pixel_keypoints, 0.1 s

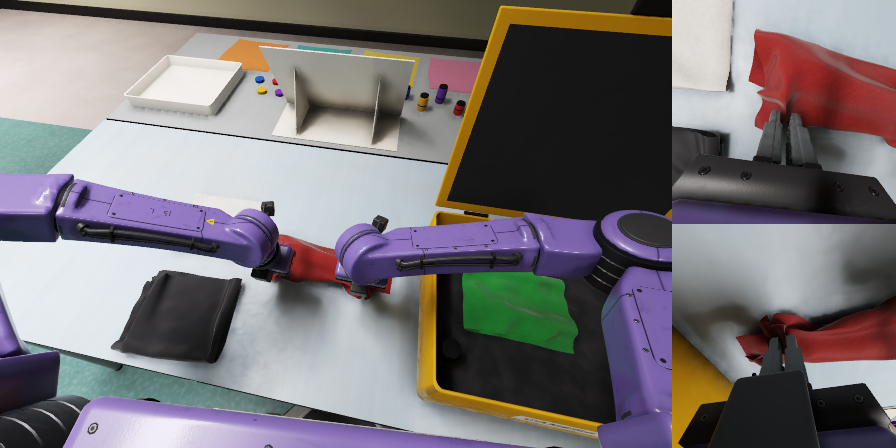R 54 122 650, 5 37 93, -98 -18 12, 8. L -128 98 667, 5 36 93, 98 18 -12, 12. Base. Head 6 54. Camera 643, 0 -58 -81

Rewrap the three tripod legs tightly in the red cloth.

R528564499534585499517580500 L427542502449566501433562503 B500500500
